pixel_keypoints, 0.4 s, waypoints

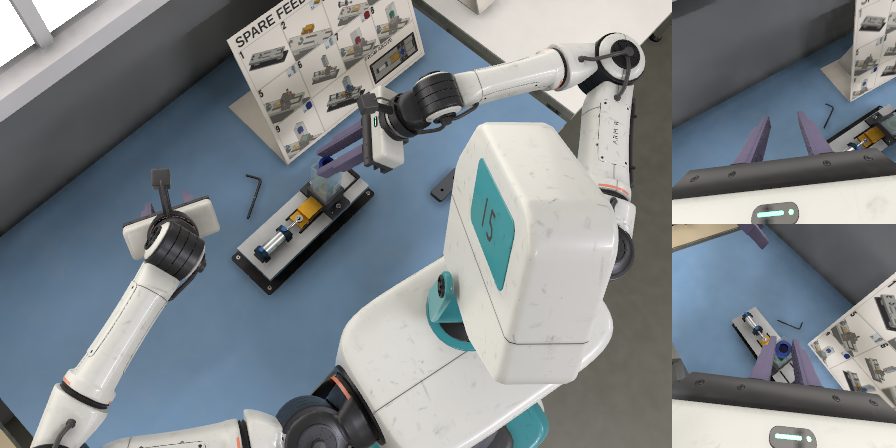R -18 -110 1126, -65 30 70, -2 -93 38, 28. L -277 -32 1060, -27 -26 93, 93 -33 18, 51. Base. Camera 1197, 4 -38 -92

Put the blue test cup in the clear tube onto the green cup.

R536365500489432496489381503 L336498500 B500500500
